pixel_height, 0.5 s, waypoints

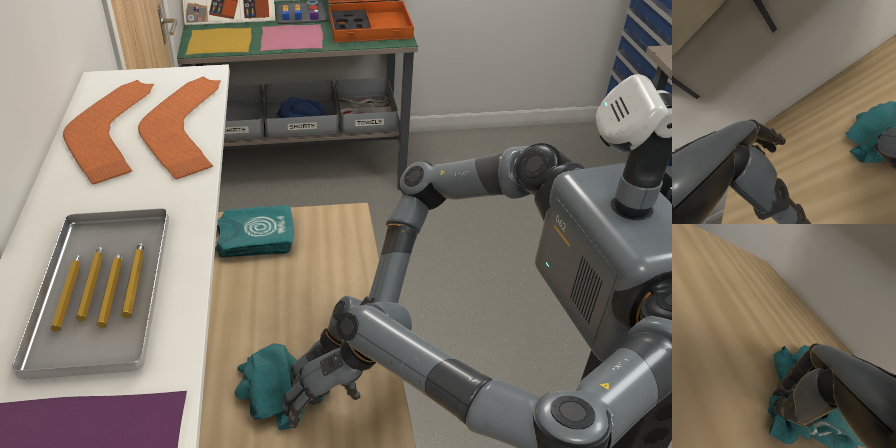R -68 1253 916, -1 100 0, -88 -1 -47, 0, tips 15 36 124, 24 48 124, 6 51 124, -13 49 122. L -39 1024 740, 0 100 0, 97 0 22, 96, tips 17 13 122, 29 -106 123, 6 -107 125, -18 -107 121. Base. Camera 1273, -1 64 77, 100 2 0

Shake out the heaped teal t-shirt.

R313387044498500503500t507540478i498478488m500490495r500498499 L322399248
